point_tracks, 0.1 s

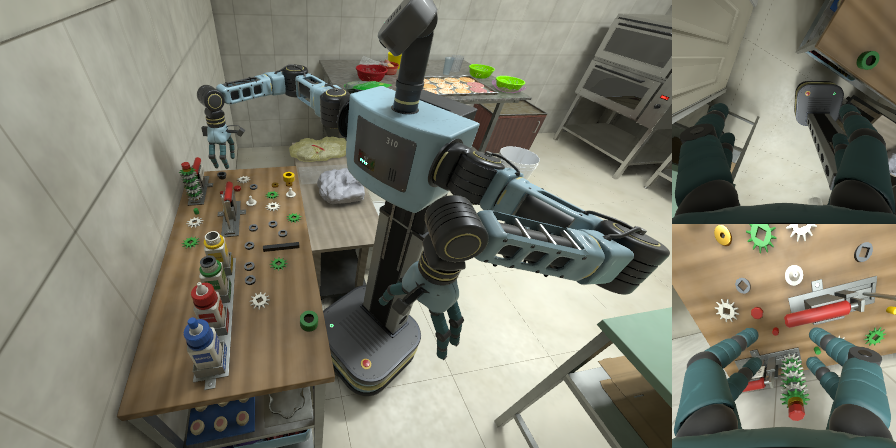R -406 -233 1117, -4 75 66, -4 66 -75, 52, tips 19 -34 131, 19 34 131, -19 34 131, -19 -34 131. L 147 170 553, -4 75 67, -65 -53 55, 112, tips 19 66 131, 19 -66 131, -19 -66 131, -19 66 131. Base. Camera 1628, 5 -75 -66
0: (216.5, 127.4, 1.038)
1: (226.5, 154.1, 1.144)
2: (220.3, 164.0, 1.090)
3: (0.019, -0.034, 0.131)
4: (0.019, 0.034, 0.131)
5: (-0.019, 0.034, 0.131)
6: (-0.019, -0.034, 0.131)
10: (434.0, 275.3, 0.473)
11: (389.5, 293.4, 0.589)
12: (447.8, 344.5, 0.517)
13: (0.019, 0.066, 0.131)
14: (0.019, -0.066, 0.131)
15: (-0.019, -0.066, 0.131)
16: (-0.019, 0.066, 0.131)
base: (0.000, 0.000, 0.000)

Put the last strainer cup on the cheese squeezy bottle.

0: (216.3, 129.8, 1.104)
1: (225.0, 154.5, 1.210)
2: (220.5, 164.1, 1.157)
3: (0.019, -0.034, 0.130)
10: (433.9, 275.5, 0.473)
11: (389.5, 293.5, 0.589)
12: (447.7, 344.7, 0.517)
